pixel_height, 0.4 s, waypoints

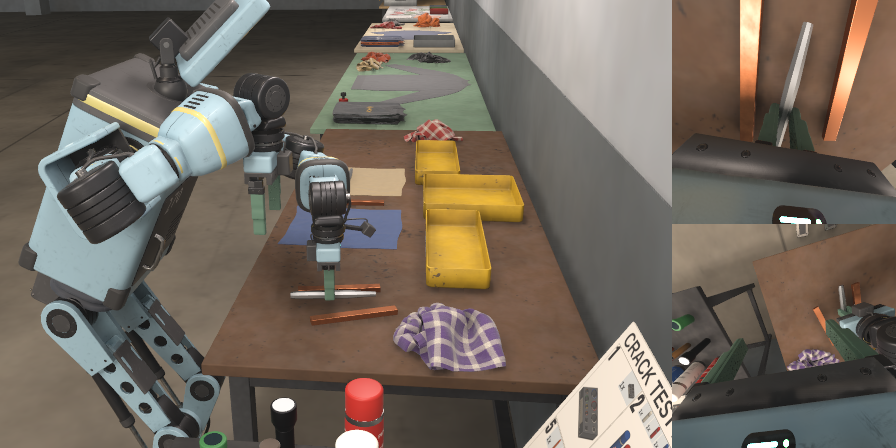R -126 432 1141, 0 100 0, 13 0 99, 110. L -23 674 1317, 1 100 0, 0 0 -100, 16. Base. Camera 701, -1 37 93, 100 1 0

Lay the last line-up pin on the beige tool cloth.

R267214269 L329258079501488501484 B500500500
